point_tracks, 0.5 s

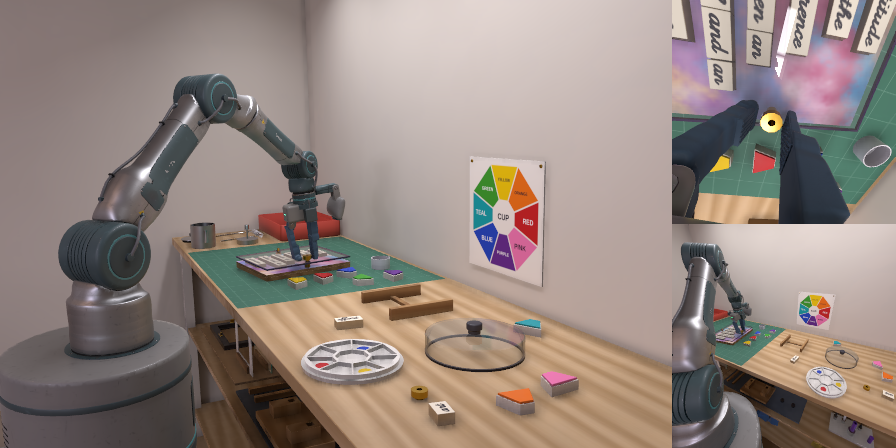R -66 84 1710, 13 97 20, 92 -19 35, 33. Base. Camera 414, -3 -99 -16
0: (305.1, 211.1, 1.686)
1: (302.1, 255.7, 1.700)
2: (320.1, 251.7, 1.719)
base: (0.000, 0.000, 0.000)

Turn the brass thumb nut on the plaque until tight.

0: (304.2, 211.0, 1.687)
1: (306.0, 256.1, 1.693)
2: (306.4, 250.2, 1.744)
